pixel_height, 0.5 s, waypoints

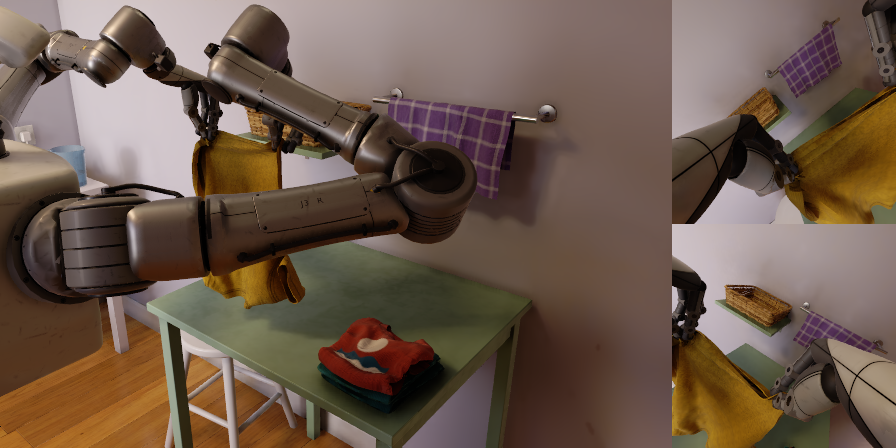R -102 235 1004, -14 97 19, 51 -10 86, 0, tips 18 45 134, 27 55 136, 2 52 136, -11 49 130. L -262 246 1135, 6 99 8, -69 10 -71, 0, tips 18 -48 134, 27 -54 136, 7 -59 136, -11 -51 132. Base. Camera 662, 0 36 93, 100 0 0

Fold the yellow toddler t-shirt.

R273148419493505501500t503528486i493481492m503490494r500502501 L200139406494470504500t503475486i493519491m499511494r500500500 B500500500
